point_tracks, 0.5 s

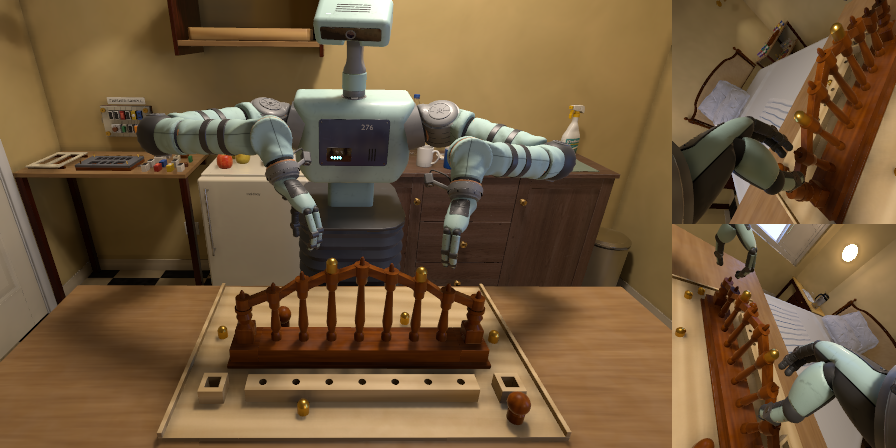R -60 26 778, -1 91 42, 56 35 -75, 50, tips 12 8 105, 20 71 105, 5 71 105. L 224 65 790, 4 92 39, 35 -37 86, 29, tips 12 -19 104, 20 -60 105, 6 -60 105. Base. Camera 611, 1 -91 -42
0: (302.1, 176.9, 0.728)
1: (294.5, 230.1, 0.804)
2: (313.2, 244.0, 0.752)
3: (0.012, 0.008, 0.105)
4: (0.020, 0.071, 0.105)
5: (0.005, 0.071, 0.105)
10: (454.7, 198.0, 0.744)
11: (451.3, 251.0, 0.811)
12: (448.7, 262.1, 0.769)
13: (0.012, -0.019, 0.104)
14: (0.020, -0.060, 0.105)
15: (0.006, -0.060, 0.105)
base: (0.000, 0.000, 0.000)

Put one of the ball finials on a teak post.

0: (278.4, 213.5, 0.796)
1: (268.7, 261.4, 0.864)
2: (294.6, 271.5, 0.828)
3: (0.012, 0.007, 0.104)
10: (475.9, 228.0, 0.821)
11: (479.2, 276.5, 0.878)
12: (470.9, 286.1, 0.842)
